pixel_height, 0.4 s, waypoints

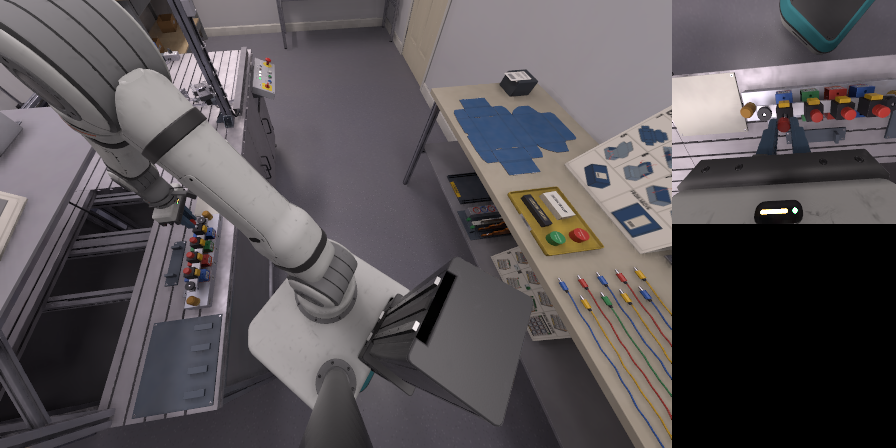R -455 610 348, 0 100 0, 14 0 -99, 17. Base. Camera 734, 0 87 49, 100 0 0

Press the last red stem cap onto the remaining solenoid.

R190222118500501500483 B500500500
